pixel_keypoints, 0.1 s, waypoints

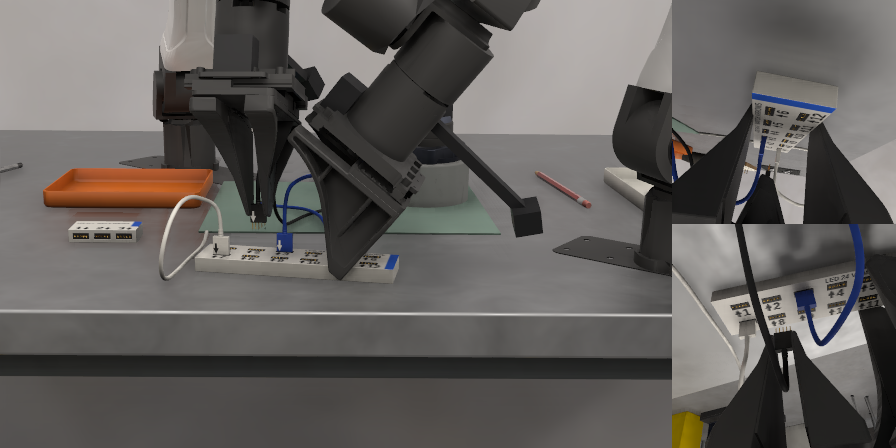R -62 -18 762, -4 100 -6, 99 3 -17, 12. L 10 26 756, -61 72 34, -21 27 -94, 39. Camera 230, 1 -97 -25

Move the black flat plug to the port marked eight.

R430201485413420468441418470 L608380500505562506517534495
